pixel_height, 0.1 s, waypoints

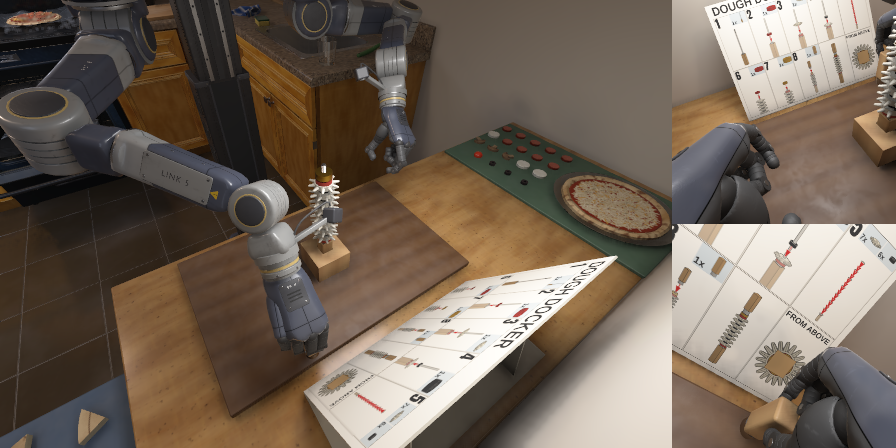R -34 493 213, 0 100 0, 47 0 -88, 13, tips 15 27 124, 15 66 126, 7 43 75, -10 40 66, -21 39 59. L 111 426 595, -34 91 -22, -54 0 84, 30, tips 16 -16 107, 16 -78 108, 6 -44 74, -10 -40 66, -22 -39 59. Base. Camera 584, 1 72 69, 100 -2 0

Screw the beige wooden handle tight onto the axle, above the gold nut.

R310333095500500500487t500508498i501491497m500500498r500500498l500500498 L378167158500500500501t500500500i500500500m500500499r500500499l500500500 B500500500
